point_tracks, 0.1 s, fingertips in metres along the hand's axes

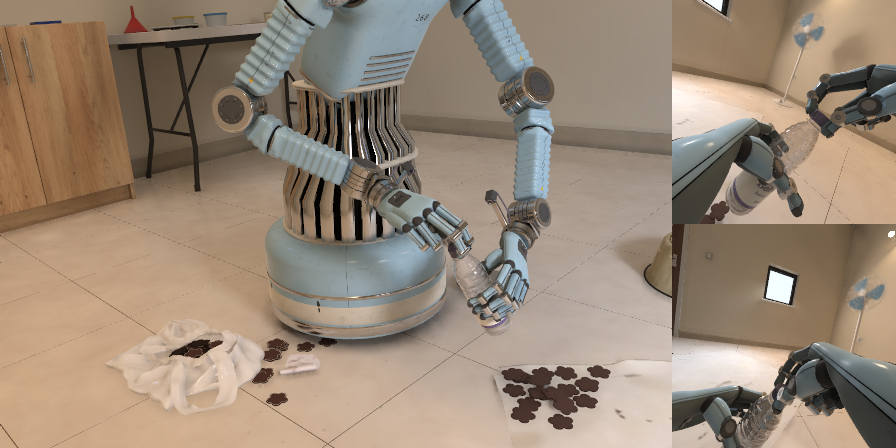R 218 42 1094, 61 77 19, 27 2 -96, 22, tips 16 71 127, 26 109 128, 7 111 127, -10 64 58, -22 63 51. L 253 128 1131, -81 56 17, -5 -34 94, 82, tips 16 -40 127, 25 -138 127, 7 -139 127, -11 -139 122, -28 -142 106. Camera 739, -7 -94 -32
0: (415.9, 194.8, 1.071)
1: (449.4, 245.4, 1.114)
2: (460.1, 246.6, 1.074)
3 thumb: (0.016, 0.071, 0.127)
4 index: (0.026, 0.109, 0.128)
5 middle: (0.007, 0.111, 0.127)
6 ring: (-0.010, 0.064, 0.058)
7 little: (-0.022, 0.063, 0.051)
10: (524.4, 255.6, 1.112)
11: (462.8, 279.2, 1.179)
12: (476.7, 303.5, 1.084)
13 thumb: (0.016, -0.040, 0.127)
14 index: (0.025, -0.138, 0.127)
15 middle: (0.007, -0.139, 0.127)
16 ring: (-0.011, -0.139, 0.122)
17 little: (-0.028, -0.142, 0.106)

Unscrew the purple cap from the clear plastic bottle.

0: (415.9, 194.7, 1.071)
1: (451.3, 245.5, 1.107)
2: (458.3, 246.2, 1.080)
3 thumb: (0.017, 0.086, 0.123)
4 index: (0.024, 0.098, 0.125)
5 middle: (0.006, 0.098, 0.124)
7 little: (-0.021, 0.063, 0.051)
10: (519.6, 257.3, 1.115)
11: (458.7, 281.1, 1.183)
12: (472.3, 305.3, 1.088)
14 index: (0.025, -0.139, 0.127)
17 little: (-0.028, -0.143, 0.106)
